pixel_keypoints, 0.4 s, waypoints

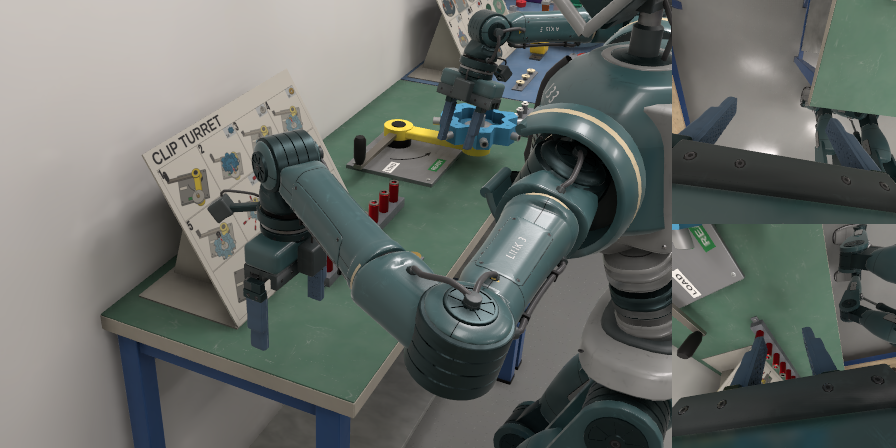R 225 -161 1603, -24 92 32, 80 38 -47, 45. L -58 110 1047, -1 86 50, 53 -42 74, 110. Base. Camera 798, 1 -87 -50

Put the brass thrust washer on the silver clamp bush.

R606337435579431435615438448 L451506500 B500500500
